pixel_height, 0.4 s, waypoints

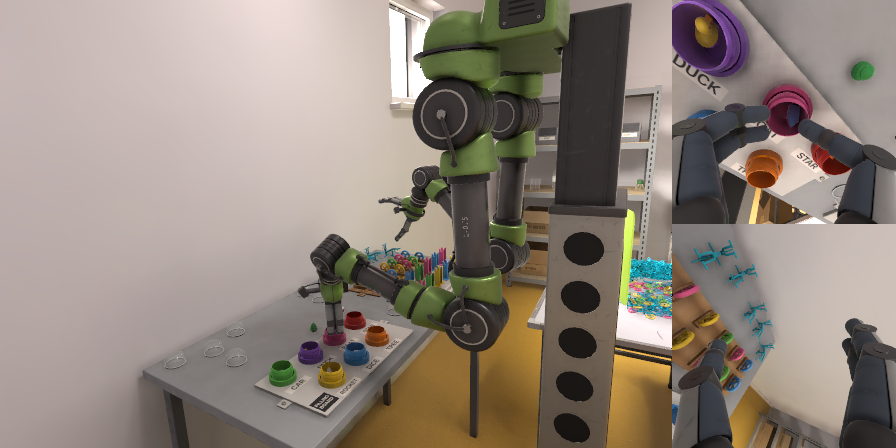R 183 308 1463, -56 43 71, -27 -90 34, 126, tips 0 -75 146, 12 74 147, -12 74 147. L -35 491 983, 0 100 0, -9 0 100, 28, tips 0 23 129, 12 -22 131, -12 -22 130. Base. Camera 532, -1 21 98, 100 6 0

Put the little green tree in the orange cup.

R390218224i500500500m500500500 L327318059500500500501t500500500i500501500m500500500 B500500500
